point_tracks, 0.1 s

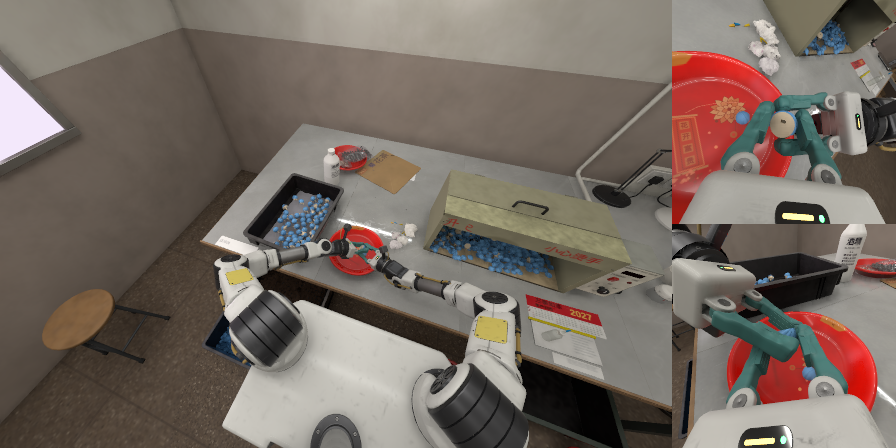R 115 107 929, -67 -47 57, 69 -68 25, 27. L 112 98 929, 85 5 52, 43 50 -75, 22. Camera 1676, 0 -60 -80
0: (386.0, 265.6, 0.861)
1: (359.1, 252.9, 0.924)
2: (366.5, 244.9, 0.935)
10: (337.4, 246.8, 0.867)
11: (364.6, 249.6, 0.914)
12: (359.3, 243.7, 0.945)

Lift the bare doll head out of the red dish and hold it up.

0: (386.0, 265.6, 0.861)
1: (361.2, 250.6, 0.927)
2: (364.4, 247.1, 0.932)
10: (337.4, 246.8, 0.867)
11: (363.2, 248.0, 0.922)
12: (360.7, 245.2, 0.937)
